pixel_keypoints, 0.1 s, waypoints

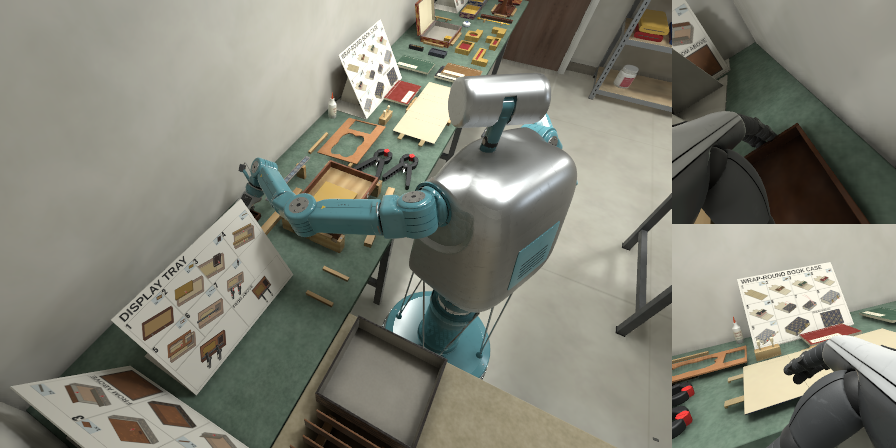R 553 -391 1502, -76 60 26, -44 -76 48, 96, tips 15 -12 123, 21 106 124, 4 106 125. L -335 -4 1311, -22 56 80, 46 -67 59, 96, tips 16 26 114, 21 -117 117, 4 -117 120. Base. Camera 1011, 1 -65 -76

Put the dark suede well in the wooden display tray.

R663322500646367500628339500t500500500i500500500m500500500 L404464496412479497393513495t498497502i499513505m500509502 B500500500
